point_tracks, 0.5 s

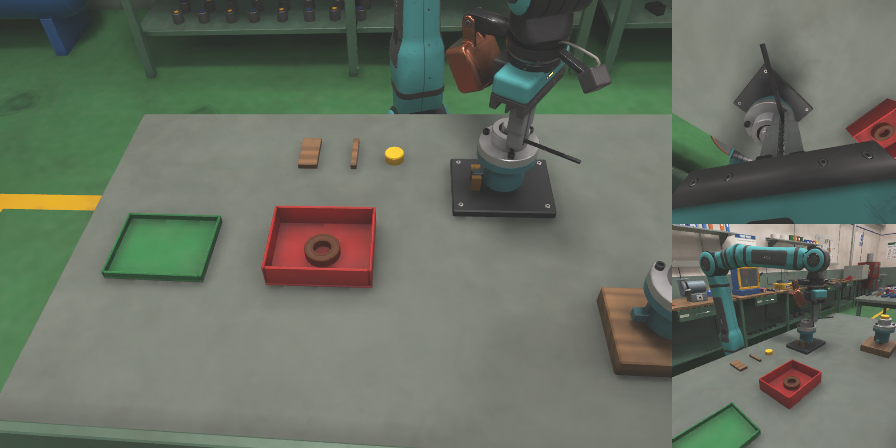R 246 -118 810, 6 68 73, -63 59 -50, 4. Camera 662, -7 -68 -73
0: (532.4, 58.0, 0.722)
1: (520.8, 131.4, 0.816)
2: (512.2, 140.8, 0.804)

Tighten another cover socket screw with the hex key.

0: (533.0, 52.2, 0.715)
1: (522.1, 127.8, 0.807)
2: (512.8, 134.9, 0.799)
